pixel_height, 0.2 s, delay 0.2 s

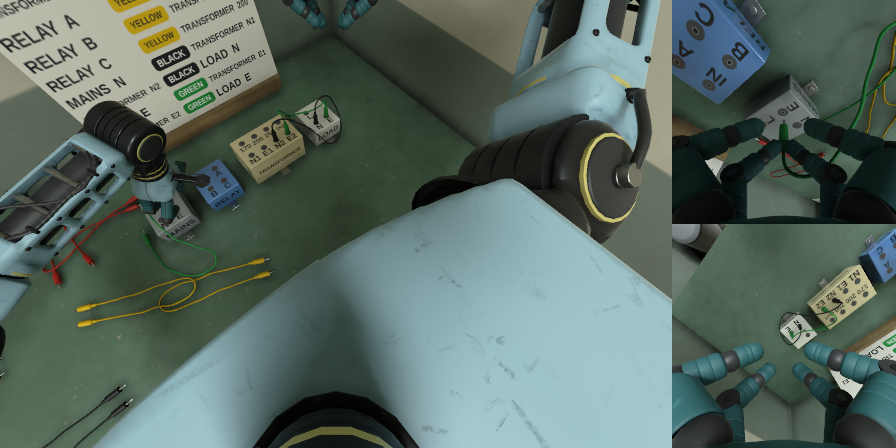R -7 266 466, 1 100 0, -100 1 5, 33, tips 19 -24 109, 19 24 109, -19 17 131, -19 -17 131. L -359 488 254, -32 95 3, 0 3 -100, 32, tips 19 24 109, 19 -24 109, -19 -9 129, -19 8 129. Base. Head -40 68. Camera 596, 0 93 38, 100 0 0

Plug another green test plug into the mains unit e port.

R330025330i500500500m500500500r500501499 L173200096498500497499t500500500i500500500m500515492r500485492 B500500500
